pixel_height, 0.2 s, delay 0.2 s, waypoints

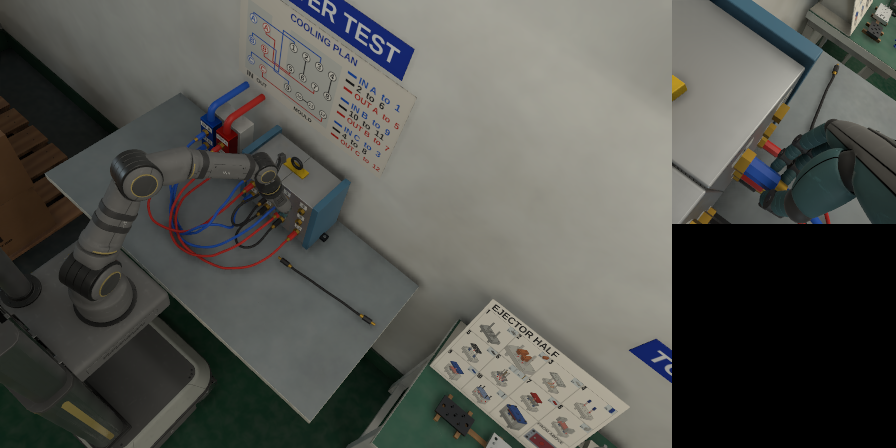R 63 1211 785, -15 89 44, 70 41 -58, 17, tips 12 25 105, 18 56 106, 3 53 106. Base. Camera 1392, 17 84 51, 98 -19 0

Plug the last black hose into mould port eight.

R276203184500500500508t500496500i500502500m500505499 B500500500
